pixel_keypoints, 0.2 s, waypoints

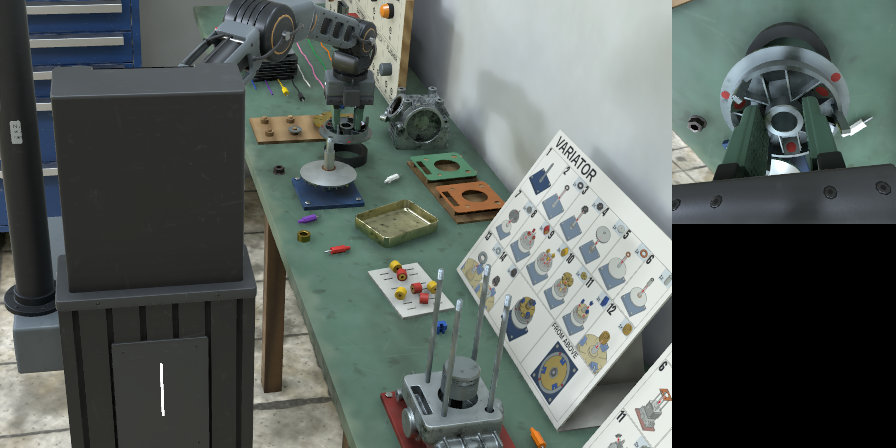R 21 -210 2069, -7 83 55, 99 -2 14, 32. Base. Camera 946, 6 -86 -50

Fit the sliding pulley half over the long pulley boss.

R513229453503314455514314453 B500500500
